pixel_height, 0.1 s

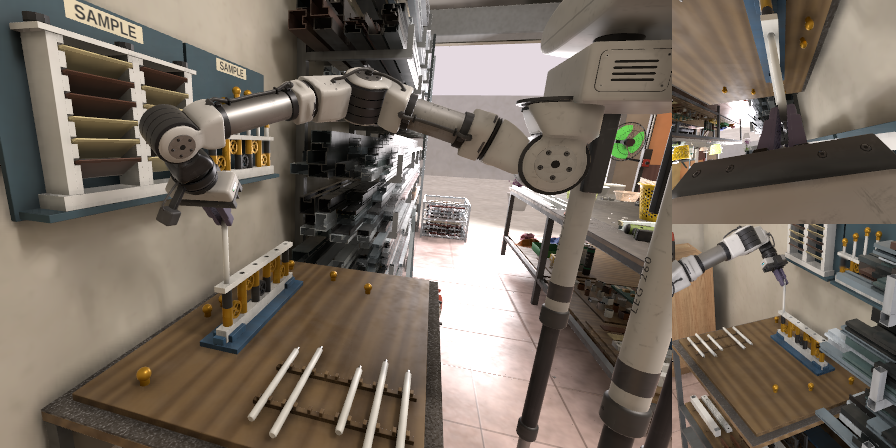R -217 157 653, 8 71 70, -99 0 10, 11. Base. Camera 447, 1 24 97, 100 -4 0

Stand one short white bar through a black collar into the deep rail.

R223220284500500500489 B500500500
